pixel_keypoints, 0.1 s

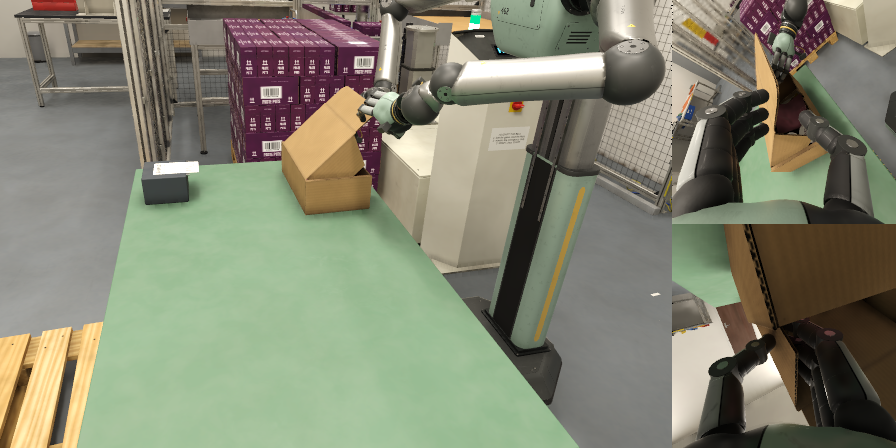R -40 -273 1462, -70 54 -47, 65 22 -73, 0, tips 0 -18 144, 23 1 146, 0 -1 146, -23 -1 146. L 100 -252 1177, -28 -9 96, 71 66 27, 35, tips 0 27 145, 23 -25 147, 0 -26 146, -23 -25 147. Base. Camera 587, 4 -88 -48

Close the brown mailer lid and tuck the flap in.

R513336500484362500488363500t500507498i500499500m500495497r500495498 L557332508544352506530331508t500496500i500505500m500505500r500504500 B500500500
